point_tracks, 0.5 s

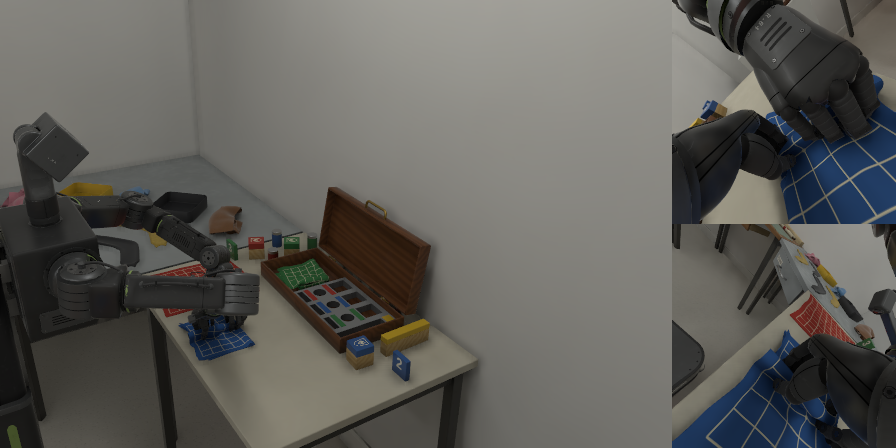R -371 311 1765, -2 90 43, -60 -35 72, 3, tips 13 35 102, 17 51 105, 3 50 105, -11 46 102, -23 47 92. L -300 290 1812, -2 91 42, -60 -34 72, 1, tips 14 -34 103, 18 -49 105, 3 -47 105, -10 -45 103, -23 -45 92. Base. Camera 1048, 2 -91 -42
0: (198.4, 298.1, 1.714)
1: (203.5, 337.0, 1.757)
2: (199.7, 333.0, 1.773)
3: (0.013, 0.035, 0.102)
4: (0.017, 0.051, 0.105)
5: (0.003, 0.050, 0.105)
6: (-0.011, 0.046, 0.102)
7: (-0.023, 0.047, 0.092)
10: (227.5, 288.5, 1.762)
11: (228.1, 323.2, 1.820)
12: (231.7, 326.6, 1.805)
13: (0.014, -0.034, 0.103)
14: (0.018, -0.049, 0.105)
15: (0.003, -0.047, 0.105)
16: (-0.010, -0.045, 0.103)
17: (-0.023, -0.045, 0.092)
base: (0.000, 0.000, 0.000)

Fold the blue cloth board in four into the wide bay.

0: (198.3, 294.9, 1.709)
1: (203.2, 333.7, 1.752)
2: (199.9, 330.3, 1.767)
3: (0.014, 0.046, 0.098)
4: (0.017, 0.042, 0.102)
5: (0.004, 0.046, 0.103)
6: (-0.011, 0.045, 0.102)
10: (227.8, 284.8, 1.757)
11: (228.4, 319.7, 1.815)
12: (231.8, 323.0, 1.800)
13: (0.015, -0.047, 0.098)
14: (0.017, -0.040, 0.102)
15: (0.003, -0.043, 0.103)
16: (-0.010, -0.043, 0.102)
17: (-0.023, -0.044, 0.092)
